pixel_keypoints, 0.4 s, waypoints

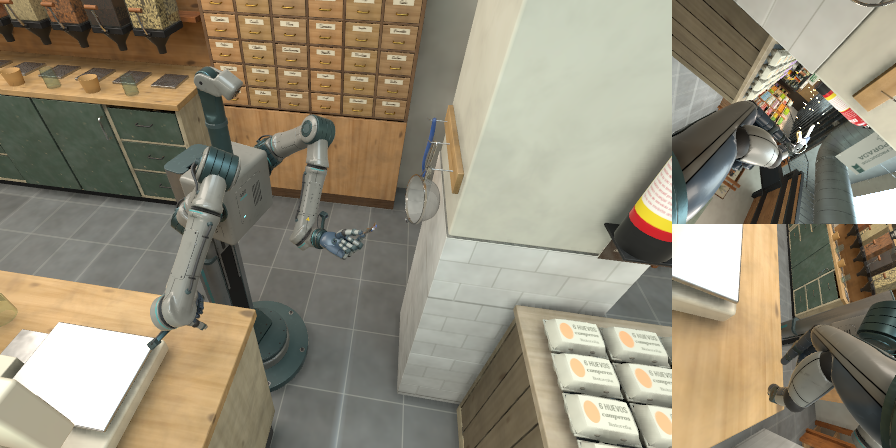R -379 265 1012, 30 59 75, -65 -46 61, 17, tips 15 22 122, 15 72 123, 6 37 87, -8 32 78, -18 32 70. L 66 28 1058, 44 -35 -83, -77 -63 -14, 0, tips 18 -48 122, 17 -60 122, 6 -36 76, -8 -29 64, -17 -31 57. Camera 1897, 2 -73 -68

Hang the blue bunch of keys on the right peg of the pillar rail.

R336614500367648497359634502t500500500i500500500m500500499r500500500l500500500 L523521492540485509545489509t499481490i502516495m500501498r499500500l500500501
